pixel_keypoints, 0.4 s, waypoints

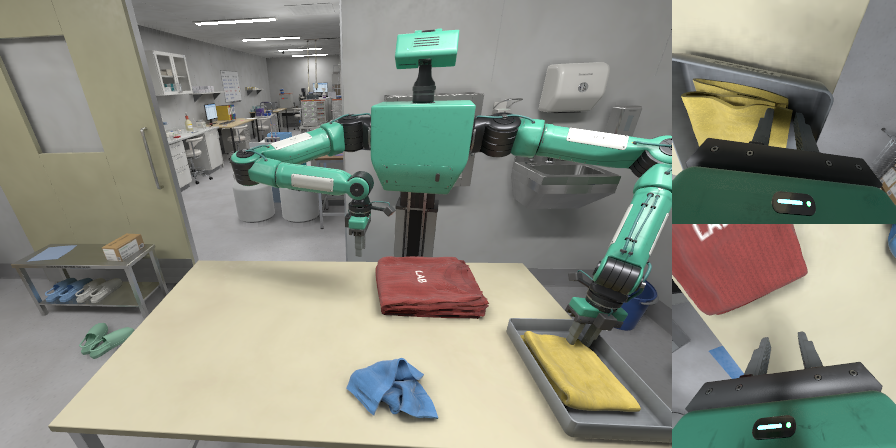R 78 78 967, 4 91 42, -27 41 -87, 41. L 653 312 821, -11 90 42, 99 13 -3, 30. Base. Camera 679, -4 -91 -42

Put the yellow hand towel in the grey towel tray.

R523483500525528500521542500 L760620500748674500732670500 B500500500
